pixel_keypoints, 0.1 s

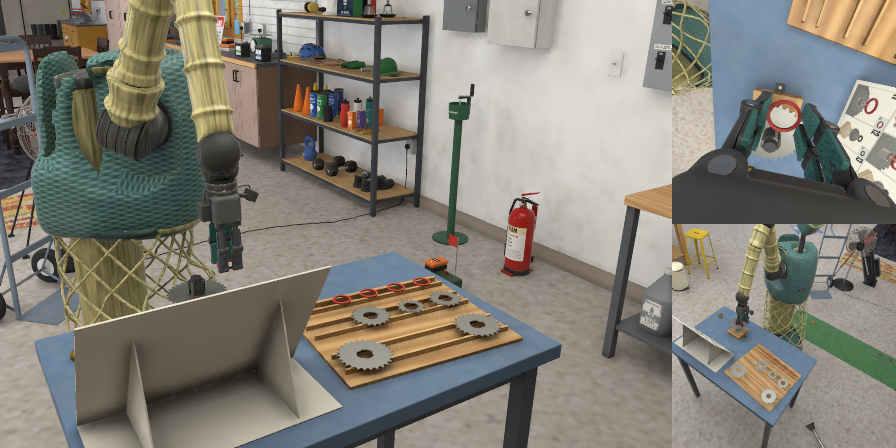R -232 73 1364, 1 94 35, 45 31 -84, 40. Base. Camera 716, 1 -94 -35

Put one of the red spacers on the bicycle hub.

R364472486365546483372559489 B500500500
